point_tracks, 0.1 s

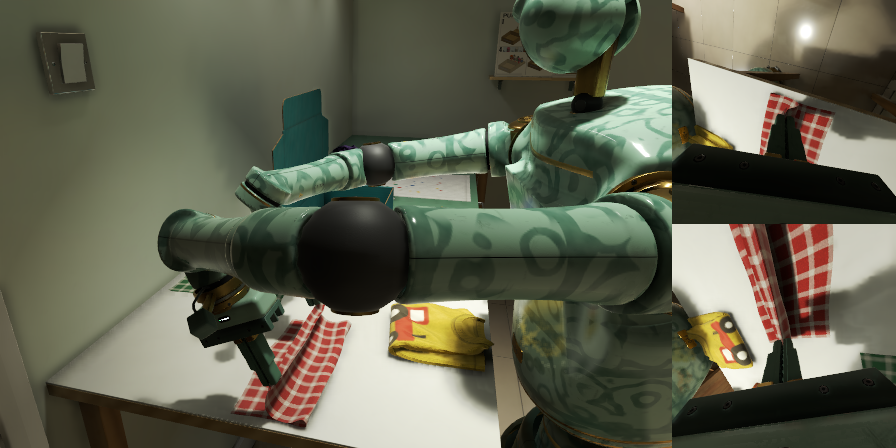R -40 132 814, 40 88 25, -88 29 37, 2. L -92 207 624, 41 88 23, -87 31 39, 1. Base. Camera 1266, 0 -93 -37
0: (284.3, 237.8, 0.784)
1: (317.8, 294.9, 0.810)
2: (307.4, 297.7, 0.818)
10: (227.5, 299.5, 0.597)
11: (261.9, 374.6, 0.628)
12: (274.6, 371.8, 0.620)
base: (0.000, 0.000, 0.000)

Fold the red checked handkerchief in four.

0: (271.6, 247.6, 0.798)
1: (308.2, 302.1, 0.821)
2: (299.1, 305.2, 0.829)
10: (213.5, 311.6, 0.611)
11: (252.4, 383.9, 0.639)
12: (263.5, 380.7, 0.631)
